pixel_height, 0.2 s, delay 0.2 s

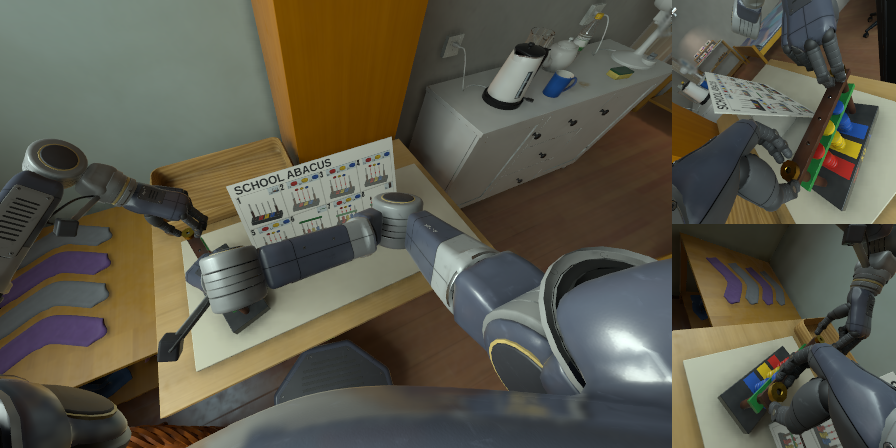R -227 497 152, 1 100 1, -86 1 50, 28, tips 15 25 124, 24 68 125, 6 68 125, -10 42 56, -22 42 51. L -345 497 295, 0 100 0, -99 0 -10, 29, tips 16 -23 124, 23 -67 125, 6 -67 125, -10 -42 56, -22 -41 51. Base. Head -11 57. Camera 690, 0 84 54, 100 0 0

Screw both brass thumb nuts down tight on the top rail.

R223292192499407501505t500498500i500503500m500502500r500499506l501498505 L187231192500408500505t500501500i500496500m500496500r500502508l500502505 B500500500 E499500
